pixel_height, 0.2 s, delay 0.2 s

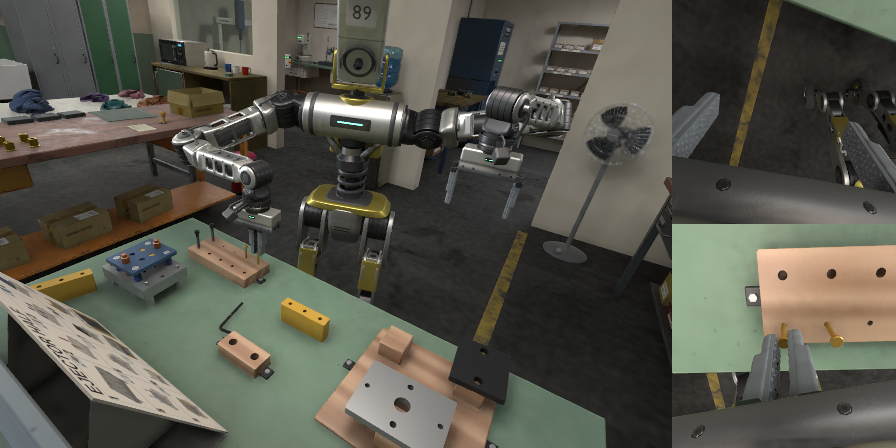R -162 515 782, 0 100 0, -93 0 37, 9. L 332 298 689, 0 100 0, -88 0 48, 110. Base. Camera 590, 4 47 88, 100 -9 0

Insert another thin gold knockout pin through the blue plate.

R255234118500503500491 L476204292 B500500500
